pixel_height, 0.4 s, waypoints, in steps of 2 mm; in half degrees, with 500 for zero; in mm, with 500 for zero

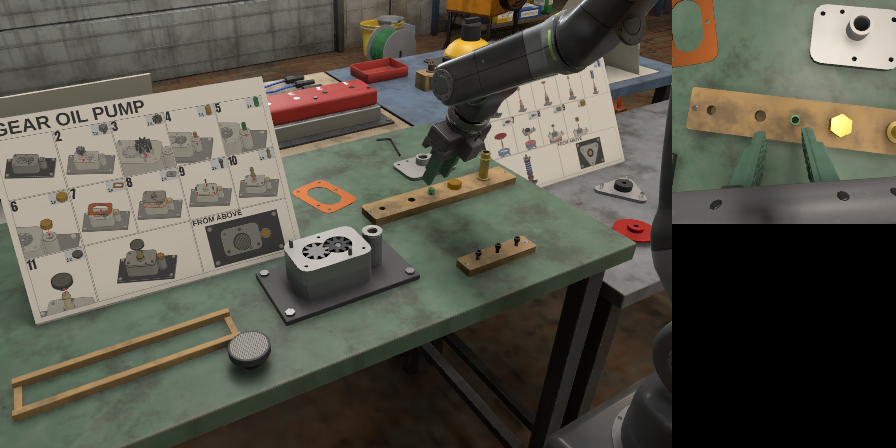R 173 486 925, -25 92 31, 78 0 62, 34. Camera 1401, -1 54 84, 100 3 0

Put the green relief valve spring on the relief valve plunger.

R437175450500502499500
